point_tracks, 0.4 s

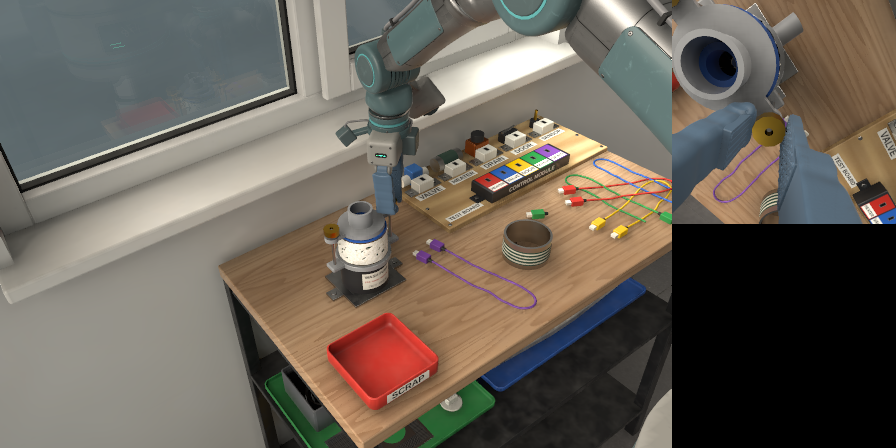R 96 -47 1085, 8 77 63, 28 -63 72, 25. Camera 783, -8 -79 -61
0: (388.7, 136.6, 1.009)
1: (387.7, 203.8, 1.069)
2: (393.5, 188.3, 1.101)

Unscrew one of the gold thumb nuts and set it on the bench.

0: (386.7, 136.7, 1.010)
1: (388.8, 199.8, 1.078)
2: (387.4, 192.8, 1.093)
